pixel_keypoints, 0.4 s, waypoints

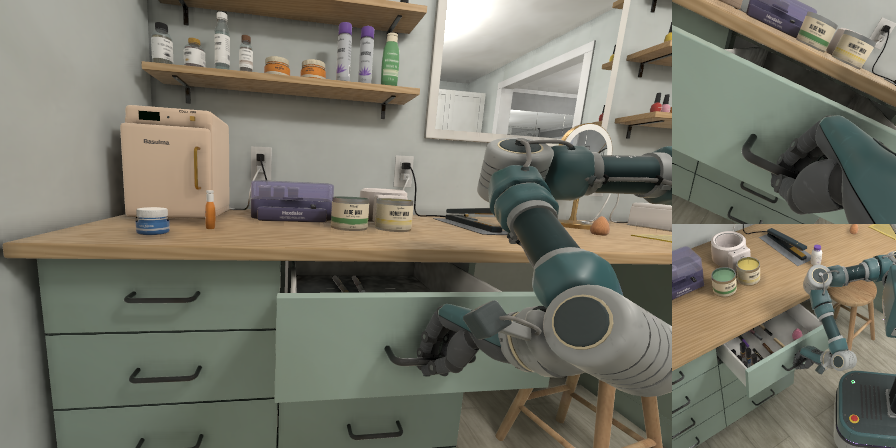R 130 200 418, -38 82 42, -11 -49 86, 0, tips 17 46 122, 20 54 125, 5 48 123, -12 47 121, -27 56 109. Camera 915, 5 -99 -16

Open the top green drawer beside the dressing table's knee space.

R650622460602734446595713449t503526485i500481491m500496498r500499499l499498500
